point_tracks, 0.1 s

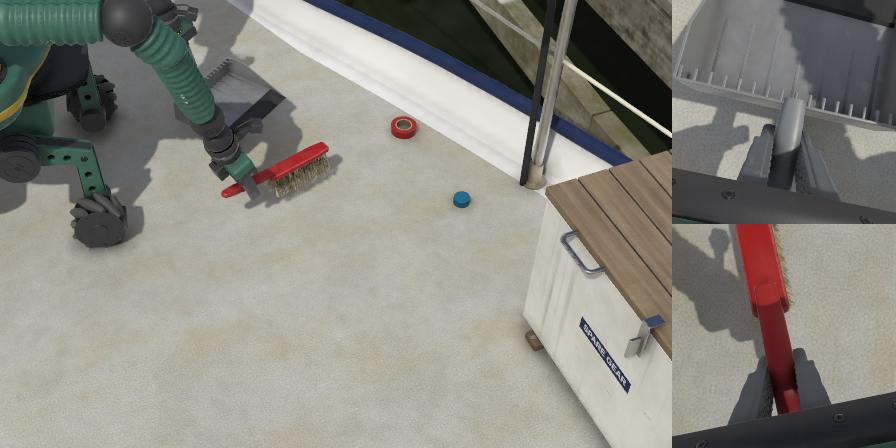R -188 -76 2334, 25 49 83, 63 57 -53, 22. L -347 -343 2572, 28 78 56, -55 61 -57, 22. Base. Camera 1736, 0 -69 -73
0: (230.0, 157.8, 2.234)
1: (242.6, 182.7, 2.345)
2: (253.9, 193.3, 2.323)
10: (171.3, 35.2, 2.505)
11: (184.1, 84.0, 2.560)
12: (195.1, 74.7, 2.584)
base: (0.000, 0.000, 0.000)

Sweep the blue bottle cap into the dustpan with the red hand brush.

0: (244.1, 169.8, 2.210)
1: (257.7, 195.4, 2.318)
2: (264.3, 200.1, 2.308)
10: (172.8, 48.3, 2.494)
11: (188.8, 94.6, 2.554)
12: (194.1, 90.1, 2.566)
